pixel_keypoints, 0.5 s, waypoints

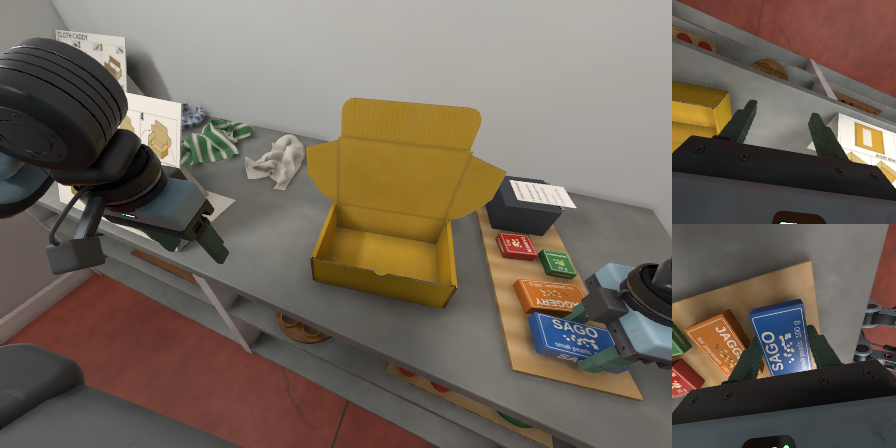R 373 178 386, -1 71 70, -26 68 -69, 57. L -199 33 360, 4 58 82, -96 -19 19, 70. Base. Camera 1220, 0 -71 -71

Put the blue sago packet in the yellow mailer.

R874552285774604337800675336 L300446499332524499387544499 B500500500
